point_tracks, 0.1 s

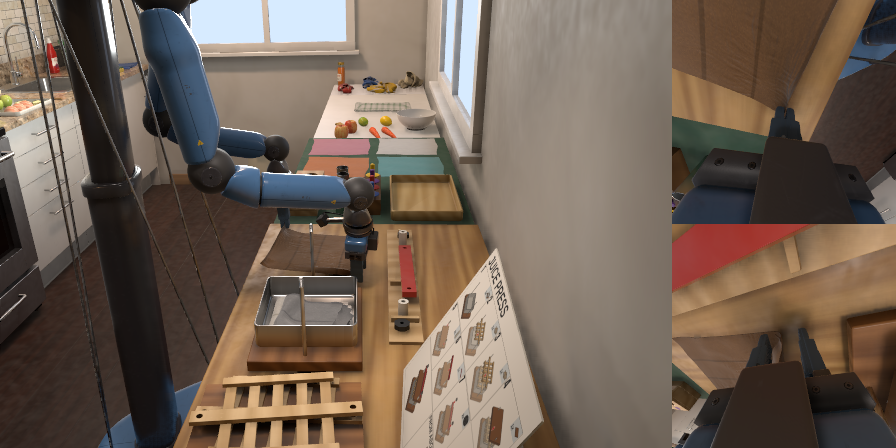R 55 113 1456, 3 80 59, -18 59 -79, 40. L -147 -3 1733, 8 92 39, -100 6 7, 2. Base. Camera 709, -3 -92 -40
0: (357.1, 230.1, 1.385)
1: (359.5, 261.6, 1.480)
2: (355.8, 277.7, 1.433)
10: (279.2, 182.9, 1.686)
11: (280.4, 222.2, 1.734)
12: (287.9, 221.8, 1.732)
base: (0.000, 0.000, 0.000)

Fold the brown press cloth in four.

0: (356.3, 223.6, 1.383)
1: (358.6, 256.8, 1.475)
2: (354.8, 272.2, 1.426)
10: (279.2, 182.9, 1.686)
11: (280.6, 222.2, 1.734)
12: (287.5, 221.8, 1.732)
